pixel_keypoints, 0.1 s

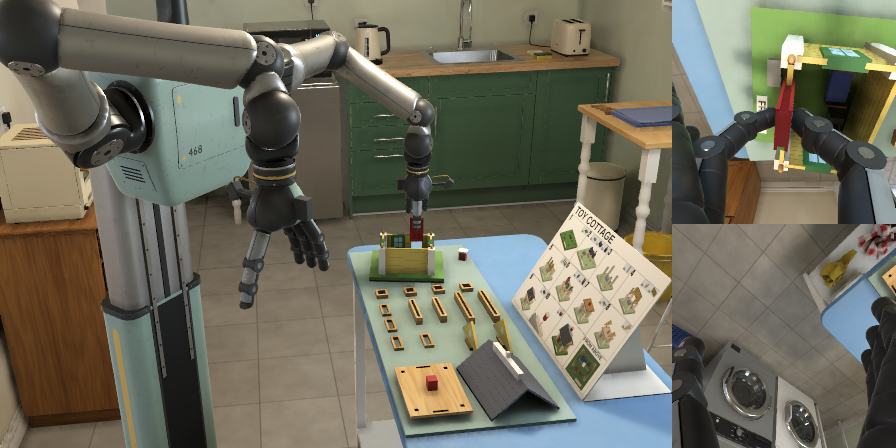R -80 76 1061, 3 92 39, 57 -33 75, 126, tips 0 -75 145, 23 74 147, 0 74 147, -23 74 147. L 223 -6 2018, 3 88 47, -10 47 -88, 6, tips 0 13 144, 23 -87 141, 0 -10 146, -23 -79 145. Base. Camera 1722, -3 -92 -39

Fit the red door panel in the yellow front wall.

R440461500411607500474549500 L580446503579506505579501502t500489496i500497499m500516492r500500500 B500500500
